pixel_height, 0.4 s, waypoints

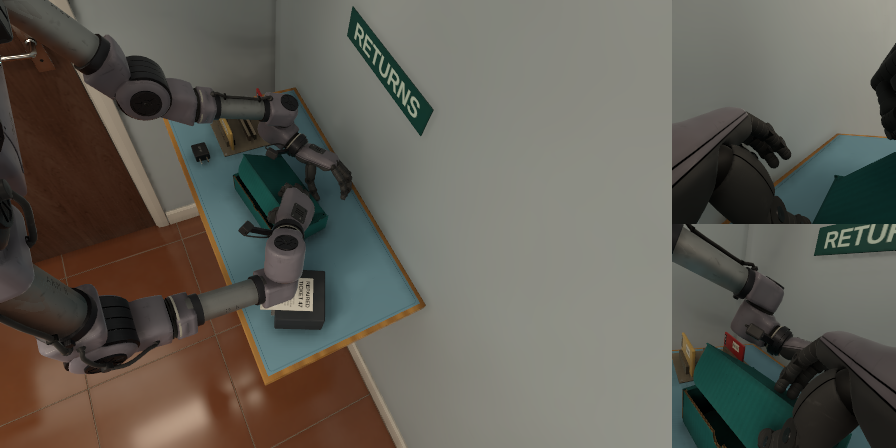R -22 780 494, -28 82 50, 44 -35 83, 39, tips 17 18 124, 23 70 124, 5 73 124, -14 78 122, -34 77 110. L 105 835 568, 33 77 -55, -88 46 10, 60, tips 14 -9 125, 24 -84 126, 5 -84 126, -14 -85 122, -36 -84 109. Base. Camera 912, 12 86 50, 99 -14 0

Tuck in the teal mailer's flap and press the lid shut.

R282203121497500501508t497499500i501508501m500504500r500500500l500500500 L329194076500500500502t502502499i500499500m500500500r500500500l500500500 B500500500
